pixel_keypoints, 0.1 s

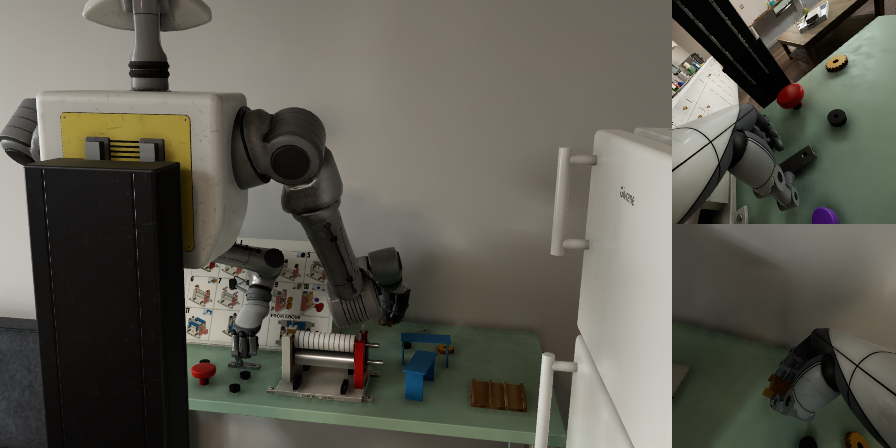R 142 259 1856, -12 93 35, 52 -24 82, 22, tips 15 31 134, 24 69 136, 6 70 135, -11 64 132. L -227 338 1668, -1 98 21, 23 -20 95, 19, tips 16 -26 122, 17 -76 123, 7 -47 80, -11 -43 71. Base. Camera 707, 1 -98 -21

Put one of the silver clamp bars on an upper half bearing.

R557577484547639486549634480t501518495i499489497m500494498 L407633500411698498406705502t500500500i500500500m500500500r500500500 B500500500
